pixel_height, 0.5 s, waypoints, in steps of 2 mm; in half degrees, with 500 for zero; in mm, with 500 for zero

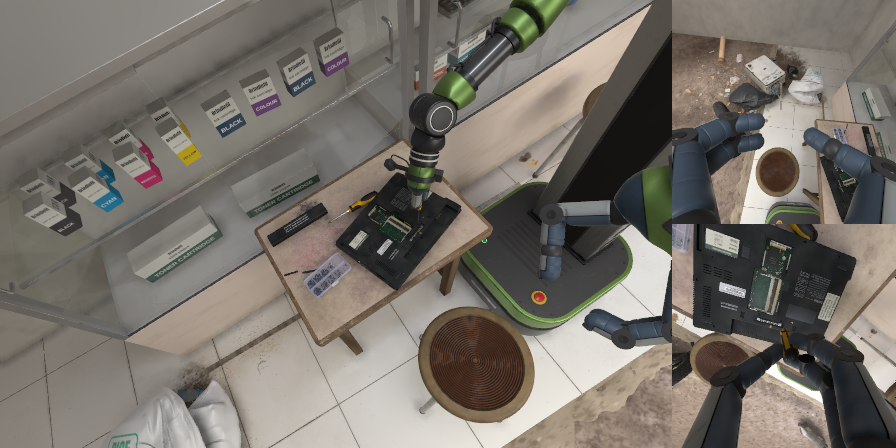R 60 799 480, -2 100 6, 33 -5 94, 0, tips 0 -7 144, 12 14 146, -12 5 146. L 149 373 96, -65 64 -40, -52 -1 85, 38, tips 0 28 129, 12 -27 130, -12 -27 130. Camera 1608, -16 87 46, 98 18 0

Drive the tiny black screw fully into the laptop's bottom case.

R417198403498542502500t500509496i500487495m500498500 L563300617500500500499t500500500i500500500m500500500
